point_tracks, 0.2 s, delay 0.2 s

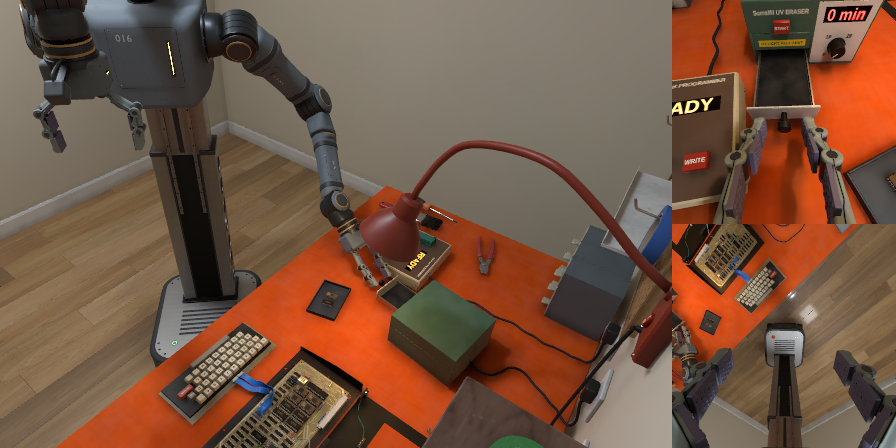R -369 -118 733, -4 78 63, -99 5 -13, 106. L 117 142 1278, 53 85 -4, -72 42 -56, 40. Camera 1704, 4 -78 -62
0: (76.7, 72.7, 0.658)
1: (142.0, 146.3, 0.741)
2: (57.6, 148.9, 0.725)
10: (354.5, 237.7, 1.283)
11: (370.1, 280.4, 1.261)
12: (384.9, 269.8, 1.295)

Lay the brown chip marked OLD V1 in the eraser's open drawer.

0: (76.7, 72.2, 0.658)
1: (142.0, 145.8, 0.741)
2: (57.6, 148.4, 0.726)
10: (352.7, 223.8, 1.287)
11: (356.3, 268.4, 1.261)
12: (376.8, 261.9, 1.274)
